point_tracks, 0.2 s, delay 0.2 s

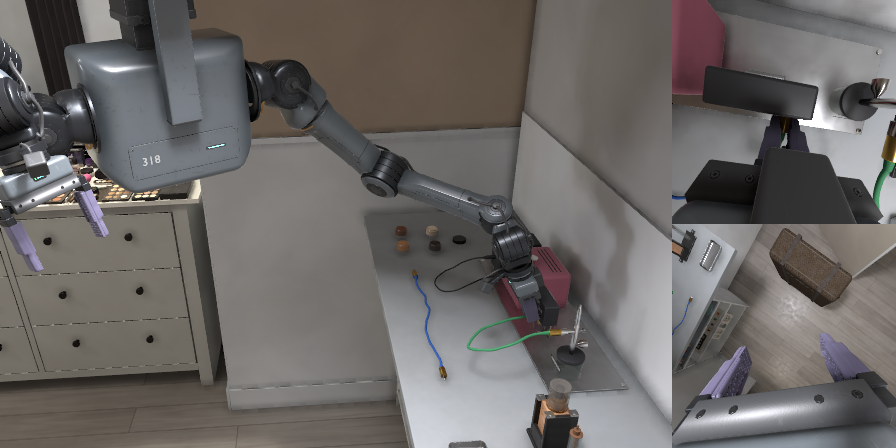R -391 31 883, 29 89 35, -64 45 -62, 94. L 466 214 1448, 36 81 45, 6 47 -88, 13. Base. Camera 962, -3 -89 -46
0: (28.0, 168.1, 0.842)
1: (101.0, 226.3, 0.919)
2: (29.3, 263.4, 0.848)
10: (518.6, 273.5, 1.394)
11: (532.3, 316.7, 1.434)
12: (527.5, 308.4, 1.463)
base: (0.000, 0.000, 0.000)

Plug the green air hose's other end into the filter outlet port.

0: (27.9, 168.2, 0.842)
1: (100.8, 226.4, 0.919)
2: (29.1, 263.4, 0.848)
10: (517.6, 273.5, 1.395)
11: (532.4, 318.0, 1.429)
12: (526.0, 307.0, 1.468)
